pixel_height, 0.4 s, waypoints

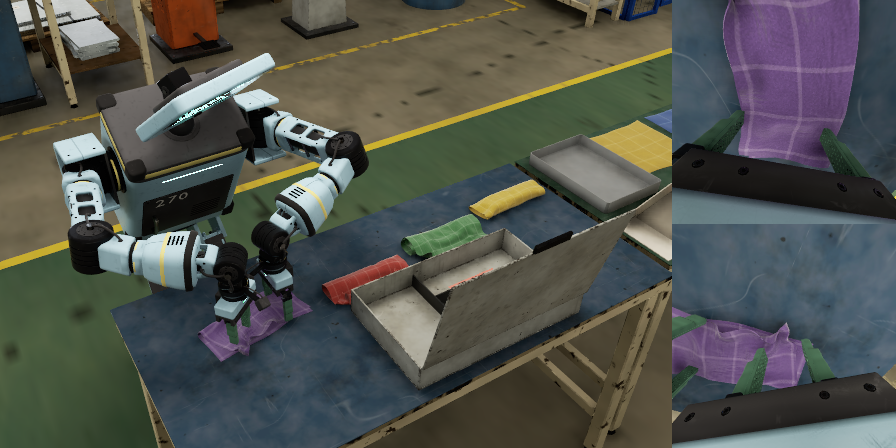R -236 1199 1164, 1 100 0, -37 1 -93, 49. L -160 1255 1314, 3 100 -3, -51 4 86, 106. Base. Camera 1272, -1 61 80, 100 1 0

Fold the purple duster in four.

R244337052500530500497 L277302016499500500500 B500500500
